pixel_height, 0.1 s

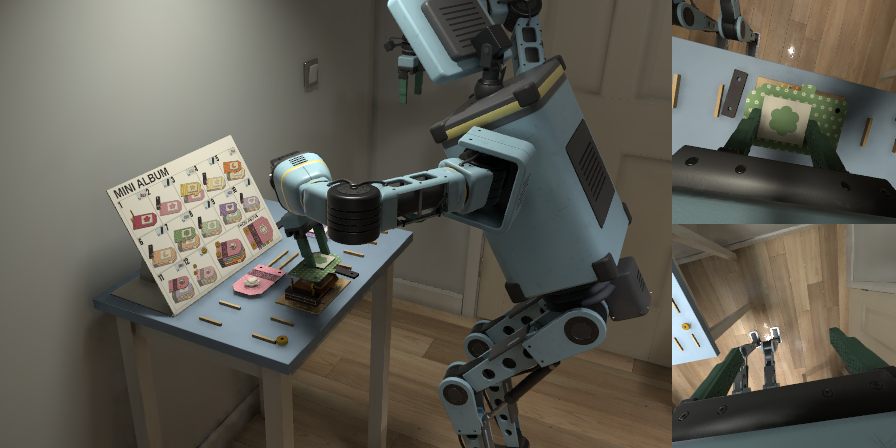R 222 527 1969, 0 100 0, 45 0 89, 110. L -41 733 1348, 29 94 -15, -46 0 -89, 57. Base. Camera 813, 0 44 90, 100 0 0

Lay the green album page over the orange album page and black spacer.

R410094286 L314258080500500500490 B500500500
